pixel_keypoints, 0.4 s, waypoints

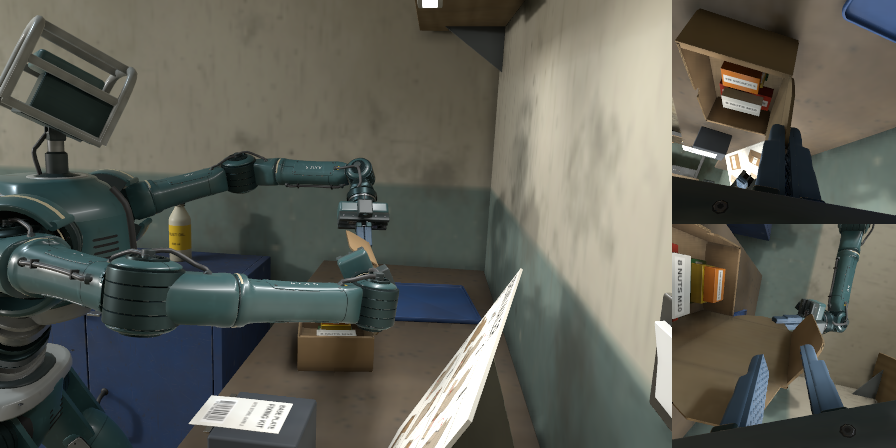R 37 87 1005, -7 -10 99, -39 -91 -12, 30. L 62 66 1268, 2 87 -49, 99 3 10, 2. Base. Camera 1352, 3 -98 -18

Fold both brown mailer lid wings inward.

R547540448542582444517556452 L525473500531544500524543500 B500500500
